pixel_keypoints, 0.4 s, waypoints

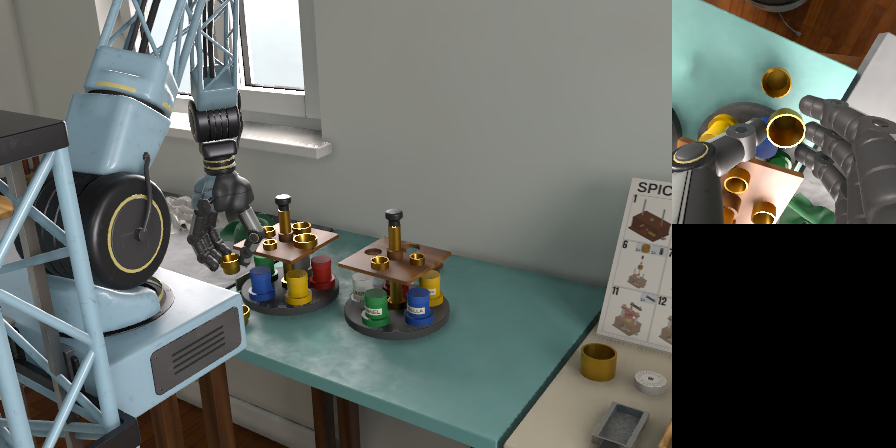R -209 62 1465, 6 93 37, -95 -5 30, 36, tips 0 -29 175, 30 24 177, 0 31 178, -30 24 177. Camera 713, -5 -93 -36

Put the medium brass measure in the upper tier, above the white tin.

R439421471450514466439505477t500505499i500500500m500492498r500500500
